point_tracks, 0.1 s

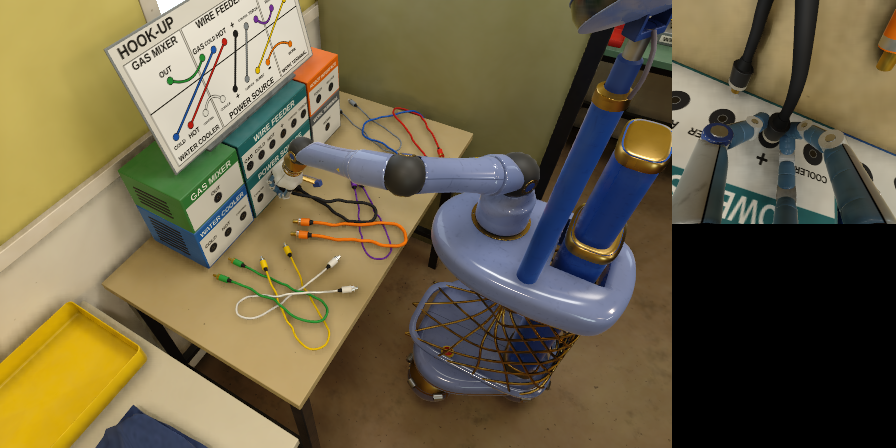R -174 -108 1467, -34 33 88, -63 61 -48, 12, tips 0 -26 149, 6 6 146, -4 7 145. Base. Camera 1911, -4 -64 -76
0: (288.5, 171.3, 1.361)
1: (282.1, 185.0, 1.474)
2: (275.0, 191.0, 1.459)
3: (0.000, -0.026, 0.149)
4: (0.006, 0.006, 0.146)
5: (-0.004, 0.007, 0.145)
base: (0.000, 0.000, 0.000)

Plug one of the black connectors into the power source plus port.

0: (288.1, 171.0, 1.361)
1: (284.3, 182.4, 1.480)
2: (271.8, 192.9, 1.454)
3: (0.001, 0.012, 0.129)
4: (-0.031, -0.016, 0.105)
5: (0.027, -0.016, 0.111)
